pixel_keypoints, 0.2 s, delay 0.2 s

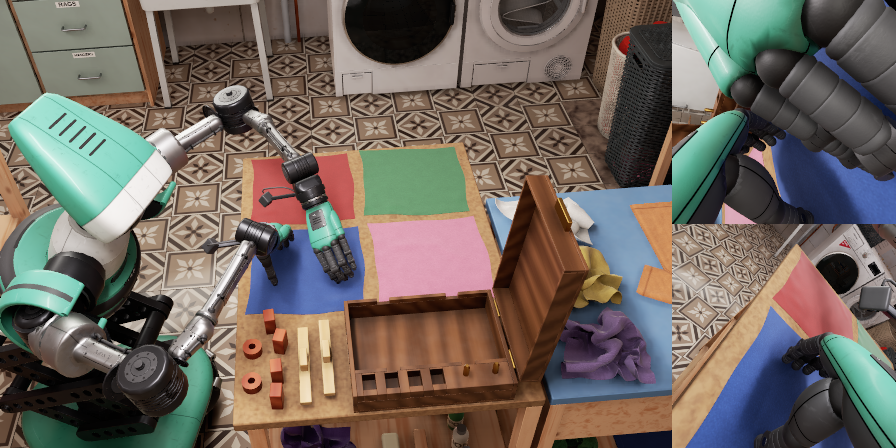R -136 85 1567, 18 69 70, -5 -71 71, 85, tips 15 -3 124, 21 97 126, 4 97 125, -12 98 121, -28 98 106. L 5 81 1564, 47 64 62, -4 -68 73, 85, tips 15 3 124, 21 -97 125, 4 -97 125, -12 -97 122, -27 -97 106. Base. Camera 1171, -4 -72 -70

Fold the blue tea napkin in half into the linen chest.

R428499500438585499438529502t500500500i500500500m500500500r500500500l500500500 L475503500500530499502579502t500500500i500500500m500500500r500500500l499501500
